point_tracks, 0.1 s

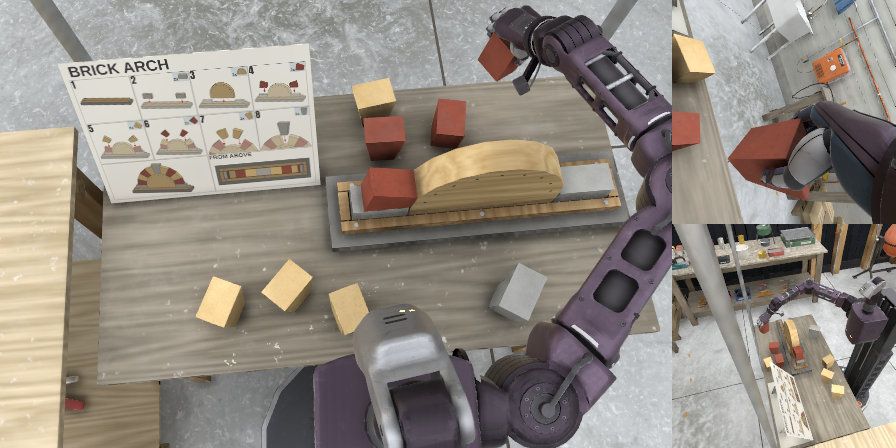R 297 -306 1027, 18 9 98, -61 -77 18, 49, tips 13 10 105, 17 71 105, 3 71 105, -10 71 102, -23 72 92. Base. Camera 1873, 0 -32 -95
0: (514.1, 17.5, 0.909)
1: (519.2, 61.3, 1.021)
2: (493.2, 32.9, 1.033)
3: (0.013, 0.010, 0.105)
4: (0.017, 0.071, 0.105)
5: (0.003, 0.071, 0.105)
6: (-0.010, 0.071, 0.102)
7: (-0.023, 0.072, 0.092)
base: (0.000, 0.000, 0.000)

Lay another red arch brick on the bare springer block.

0: (514.2, 17.1, 0.907)
1: (516.6, 57.8, 1.019)
2: (496.2, 35.4, 1.029)
3: (0.014, 0.054, 0.088)
4: (0.017, 0.048, 0.101)
5: (0.004, 0.056, 0.102)
6: (-0.010, 0.064, 0.101)
7: (-0.023, 0.071, 0.092)
base: (0.026, -0.026, -0.031)
